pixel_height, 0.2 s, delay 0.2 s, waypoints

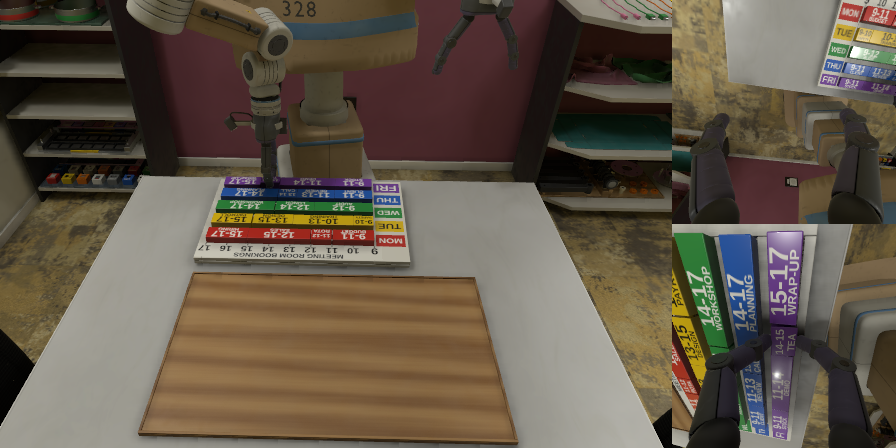R -139 623 932, 0 99 -16, 3 16 99, 25, tips 0 -21 146, 0 20 146. L 263 370 933, 0 100 0, -99 0 -16, 126, tips 0 75 146, 0 -74 147. Base. Camera 661, 0 63 78, 100 0 0

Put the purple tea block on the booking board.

R270176039500499500511t500495500i500506500 L475064292500500500500
